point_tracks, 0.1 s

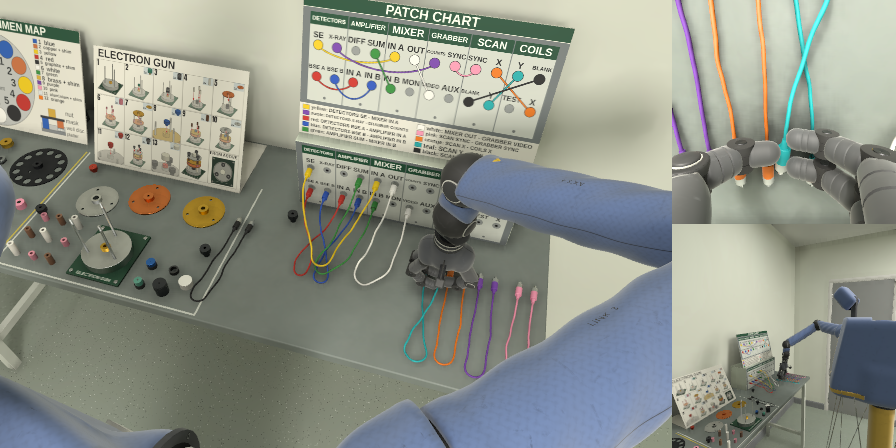R 226 126 1184, 6 53 85, -94 -26 23, 5, tips 0 -15 159, 15 11 160, -15 13 161. Base. Camera 1843, 0 -66 -75
0: (444.6, 254.4, 1.082)
1: (444.3, 282.5, 1.181)
2: (433.0, 279.2, 1.187)
3: (0.000, -0.015, 0.159)
4: (0.015, 0.011, 0.160)
5: (-0.015, 0.013, 0.161)
base: (0.000, 0.000, 0.000)

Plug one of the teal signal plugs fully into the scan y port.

0: (445.2, 249.2, 1.051)
1: (443.6, 278.2, 1.150)
2: (434.4, 275.5, 1.155)
3: (0.000, -0.010, 0.156)
4: (0.015, 0.009, 0.159)
5: (-0.015, 0.007, 0.158)
